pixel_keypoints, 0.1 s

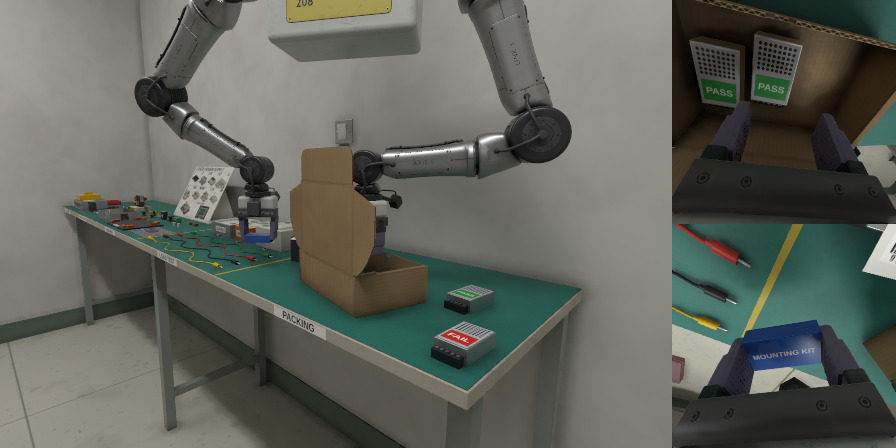R -209 28 1019, -1 99 16, 99 2 -10, 69. L 63 50 828, -1 99 16, 50 14 -85, 67. Base. Camera 292, 0 -99 -16

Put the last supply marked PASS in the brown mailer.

R436439513423503517451504508 L550446474563536469535524481 B500500500
